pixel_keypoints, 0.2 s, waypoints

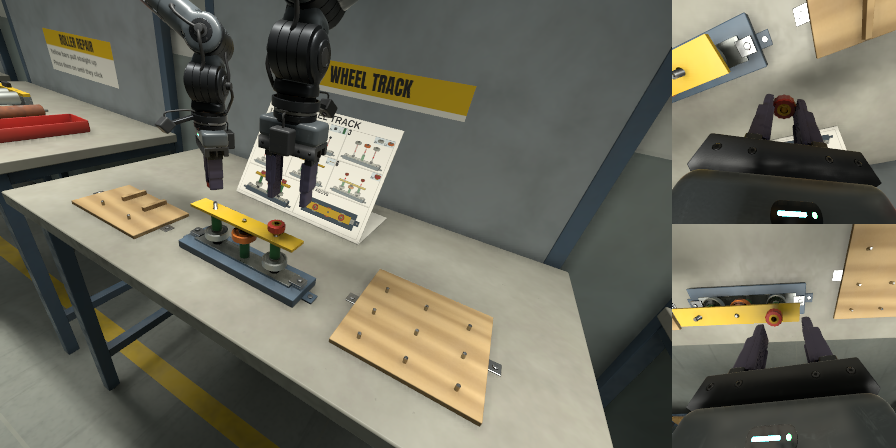R -78 -51 512, -14 86 50, 93 29 -24, 49. L -282 -100 704, -13 86 50, -51 -49 70, 30. Base. Camera 1255, 14 -86 -49

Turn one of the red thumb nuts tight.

R446378542422478503462479570 L375341343377430344380436370 B500500499
